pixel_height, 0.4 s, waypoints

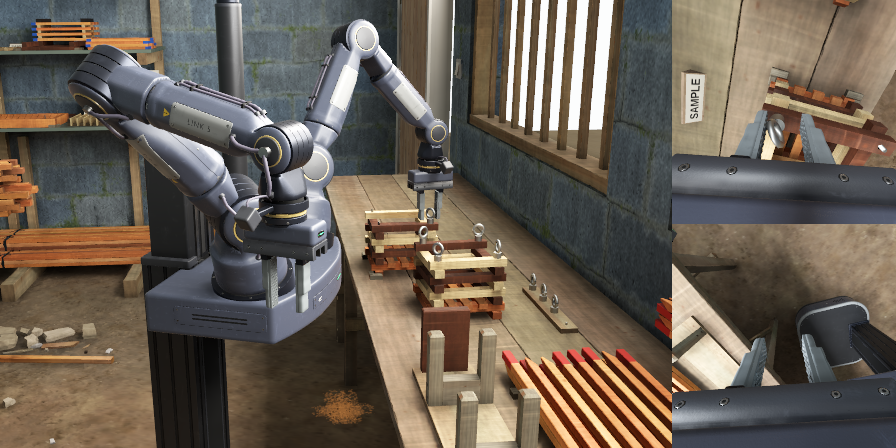R -74 387 989, 0 100 0, -91 0 41, 38. L 245 499 1895, 0 100 0, -96 0 -27, 35. Base. Camera 670, 0 27 96, 100 1 0

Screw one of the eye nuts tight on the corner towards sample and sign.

R286300283500500500500 L430213171500500500499 B500499500
